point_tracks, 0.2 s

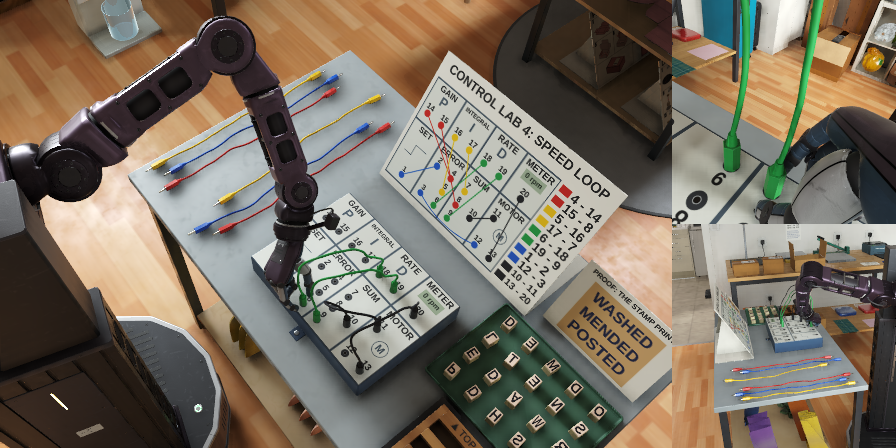R -61 133 1220, 36 74 57, -66 63 -40, 13, tips 14 23 104, 13 59 105, 5 37 57, -8 34 50, -18 34 45. Base. Camera 1170, 1 -53 -85
0: (273.4, 249.5, 1.152)
1: (307.4, 291.2, 1.227)
2: (294.8, 303.7, 1.214)
3: (0.014, 0.023, 0.104)
4: (0.013, 0.059, 0.105)
5: (0.005, 0.037, 0.057)
6: (-0.008, 0.034, 0.050)
7: (-0.018, 0.034, 0.045)
base: (0.000, 0.000, 0.000)

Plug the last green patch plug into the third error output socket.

0: (271.7, 245.9, 1.146)
1: (306.3, 287.5, 1.222)
2: (292.6, 300.9, 1.208)
3: (0.013, 0.021, 0.104)
4: (0.012, 0.061, 0.105)
5: (0.005, 0.037, 0.062)
6: (-0.008, 0.034, 0.054)
7: (-0.018, 0.033, 0.049)
